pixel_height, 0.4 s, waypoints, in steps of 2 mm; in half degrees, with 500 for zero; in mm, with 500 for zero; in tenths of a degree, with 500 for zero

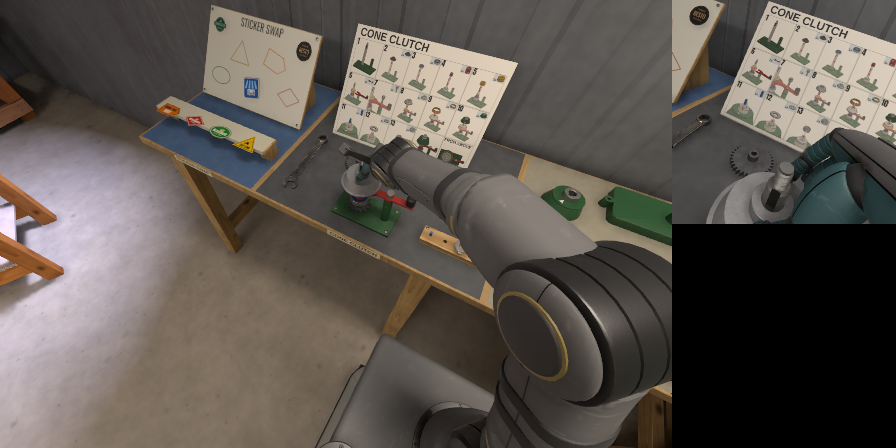R 63 492 473, -40 89 23, 50 0 87, 22, tips 12 15 104, 12 62 105, 5 38 52. Base. Camera 1459, 0 83 55, 100 0 0

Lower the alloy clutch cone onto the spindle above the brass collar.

R363169483500500500512t500492500i501509500m500499508 B500500500
